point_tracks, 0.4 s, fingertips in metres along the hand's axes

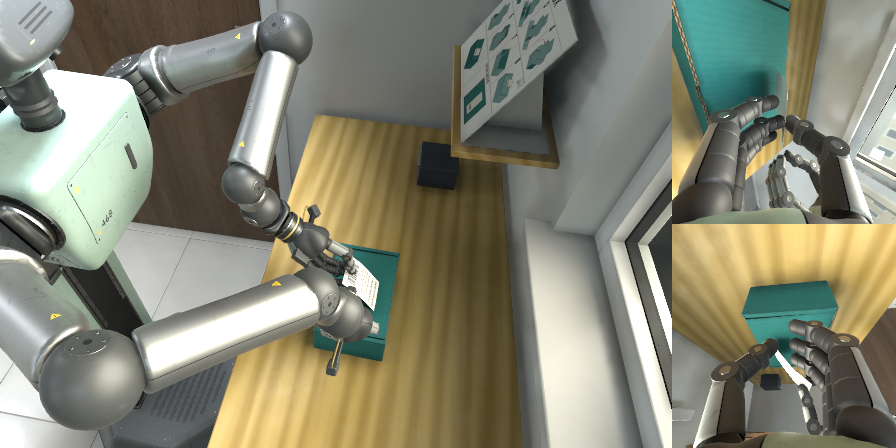R 31 200 949, 12 28 95, -97 -16 17, 12, tips 0 -16 145, 23 14 146, 0 14 146, -23 14 146. L 23 97 1014, 72 56 41, 66 -37 -65, 0, tips 0 9 144, 23 -15 147, 0 -6 144, -23 -15 147. Base. Camera 1810, 1 -65 -76
0: (344.9, 318.5, 0.835)
1: (358.8, 325.9, 0.946)
2: (342.9, 322.7, 0.952)
3 thumb: (0.000, -0.016, 0.145)
4 index: (0.023, 0.014, 0.146)
5 middle: (0.000, 0.014, 0.146)
6 ring: (-0.023, 0.014, 0.146)
10: (303.3, 237.9, 0.964)
11: (348.9, 267.6, 1.007)
12: (342.5, 270.5, 1.020)
13 thumb: (0.000, 0.009, 0.144)
14 index: (0.023, -0.015, 0.147)
15 middle: (0.000, -0.006, 0.144)
16 ring: (-0.023, -0.015, 0.147)
base: (0.000, 0.000, 0.000)

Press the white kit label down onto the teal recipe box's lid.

0: (344.9, 318.5, 0.835)
1: (358.9, 325.9, 0.946)
2: (342.9, 322.7, 0.952)
4 index: (0.023, 0.014, 0.147)
5 middle: (0.000, 0.013, 0.146)
6 ring: (-0.023, 0.013, 0.147)
10: (303.4, 242.5, 0.975)
11: (348.9, 271.9, 1.016)
12: (342.6, 274.8, 1.030)
13 thumb: (0.000, 0.006, 0.143)
15 middle: (0.000, 0.000, 0.141)
